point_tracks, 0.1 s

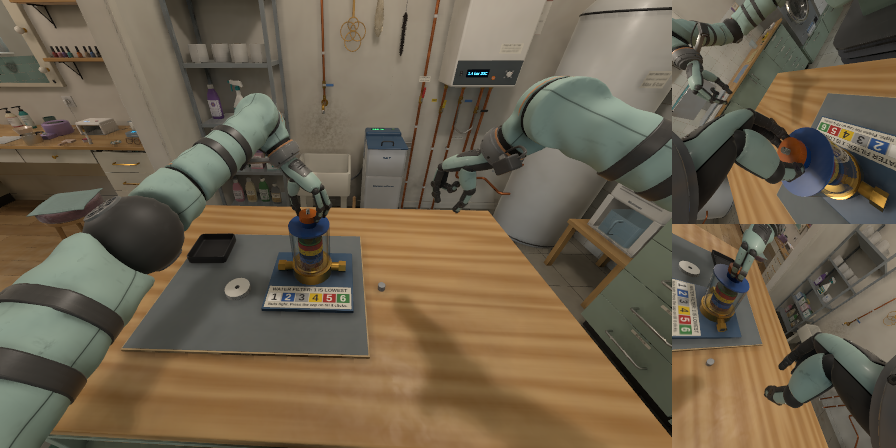R 210 -41 476, 0 81 59, -55 -49 67, 17, tips 12 19 104, 13 59 105, 5 37 62. L -58 -21 533, 0 81 59, -91 -25 33, 30, tips 13 -17 104, 18 -60 105, 3 -59 105. Base. Head 1 28. Camera 488, 0 -81 -59
0: (465.5, 137.3, 0.405)
1: (454.4, 205.6, 0.464)
2: (437.9, 197.1, 0.489)
3: (0.012, 0.019, 0.104)
4: (0.013, 0.059, 0.105)
5: (0.005, 0.037, 0.062)
10: (303.5, 159.0, 0.462)
11: (297.6, 210.6, 0.541)
12: (318.2, 216.1, 0.525)
13: (0.013, -0.017, 0.104)
14: (0.018, -0.060, 0.105)
15: (0.003, -0.059, 0.105)
base: (0.000, 0.000, 0.000)
head: (0.024, 0.495)

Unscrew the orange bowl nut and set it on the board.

0: (465.7, 137.3, 0.405)
1: (454.6, 205.6, 0.464)
2: (438.1, 197.1, 0.488)
3: (0.013, 0.019, 0.104)
4: (0.013, 0.060, 0.105)
5: (0.005, 0.036, 0.063)
10: (303.6, 158.8, 0.461)
11: (300.4, 211.7, 0.537)
12: (315.1, 214.6, 0.528)
13: (0.018, -0.059, 0.084)
14: (0.017, -0.032, 0.093)
15: (0.004, -0.046, 0.099)
